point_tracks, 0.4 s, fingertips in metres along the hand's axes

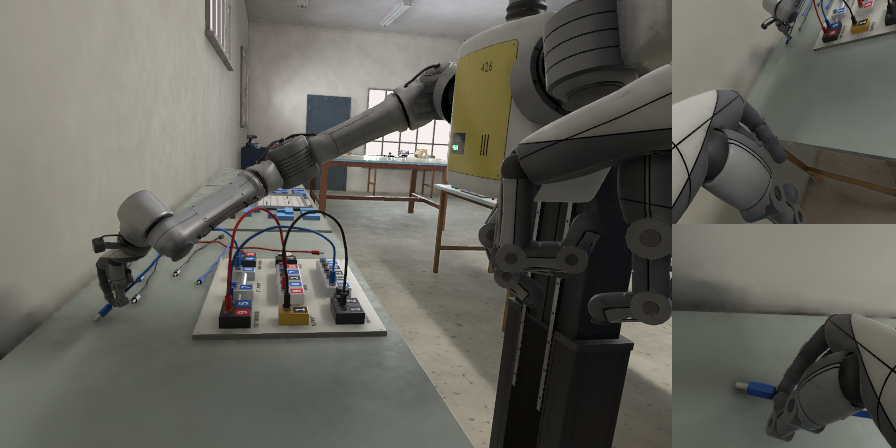R -461 168 922, -4 98 21, -78 -16 61, 0, tips 19 44 121, 20 58 122, 7 47 69, -11 46 62. L 140 52 270, -5 98 20, 81 16 -57, 12, tips 16 -31 122, 18 -71 123, 6 -47 80, -11 -44 71. Base. Camera 400, 5 -98 -20
0: (111.1, 247.9, 0.898)
1: (116.9, 304.6, 0.916)
2: (112.4, 302.0, 0.928)
3 thumb: (0.019, 0.044, 0.121)
4 index: (0.020, 0.058, 0.122)
5 middle: (0.007, 0.047, 0.069)
6 ring: (-0.011, 0.046, 0.062)
10: (596.2, 106.2, 0.246)
11: (593.3, 315.6, 0.260)
12: (535.6, 301.7, 0.279)
13 thumb: (0.016, -0.031, 0.122)
14 index: (0.018, -0.071, 0.123)
15 middle: (0.006, -0.047, 0.080)
16 ring: (-0.011, -0.044, 0.071)
base: (0.000, 0.000, 0.000)

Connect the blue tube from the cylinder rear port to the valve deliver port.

0: (127.3, 226.0, 0.893)
1: (135.1, 282.6, 0.916)
2: (128.0, 281.0, 0.924)
3 thumb: (0.021, 0.066, 0.110)
4 index: (0.024, 0.037, 0.108)
5 middle: (0.007, 0.048, 0.068)
6 ring: (-0.011, 0.046, 0.061)
10: (595.9, 105.9, 0.247)
11: (593.3, 315.1, 0.261)
12: (535.2, 301.1, 0.279)
13 thumb: (0.017, -0.031, 0.122)
15 middle: (0.007, -0.047, 0.080)
16 ring: (-0.011, -0.043, 0.071)
